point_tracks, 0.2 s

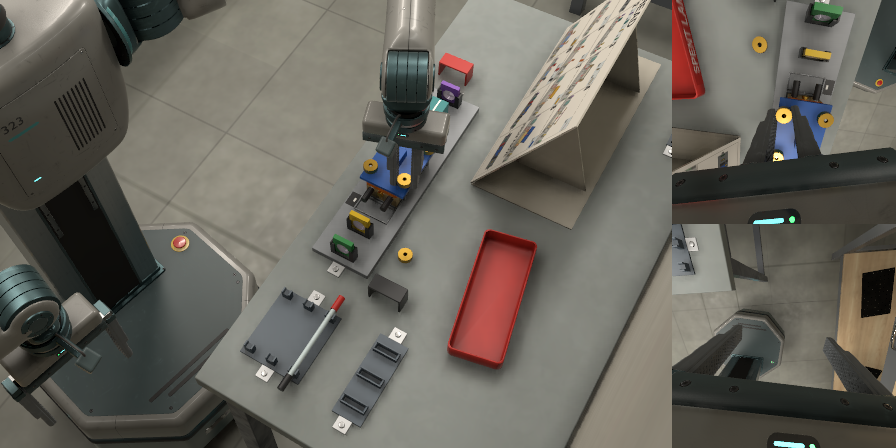R -357 225 1258, 5 51 86, -69 63 -34, 128. L 116 -78 1488, 5 52 86, -97 -19 17, 23. Base. Camera 2198, -5 -51 -86
0: (58.1, 347.6, 1.156)
1: (125.0, 345.3, 1.284)
2: (43.0, 417.5, 1.233)
10: (404.8, 134.1, 1.385)
11: (391.0, 174.6, 1.491)
12: (416.3, 179.2, 1.484)
base: (0.000, 0.000, 0.000)

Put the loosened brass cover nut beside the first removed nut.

0: (57.8, 347.3, 1.156)
1: (124.8, 345.0, 1.284)
2: (42.8, 417.2, 1.233)
10: (404.7, 133.8, 1.385)
11: (394.2, 175.0, 1.490)
12: (413.2, 178.4, 1.484)
